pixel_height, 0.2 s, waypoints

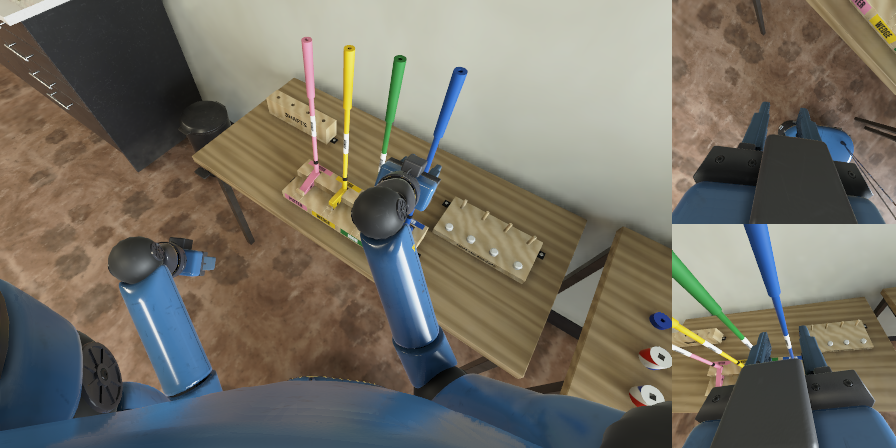R 168 491 429, 48 44 76, 85 0 -53, 42. L -308 684 317, 5 91 41, 99 0 -11, 40. Base. Camera 872, 0 85 52, 100 0 0

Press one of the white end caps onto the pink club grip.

R422187321499495501500 L199261188 B500500500
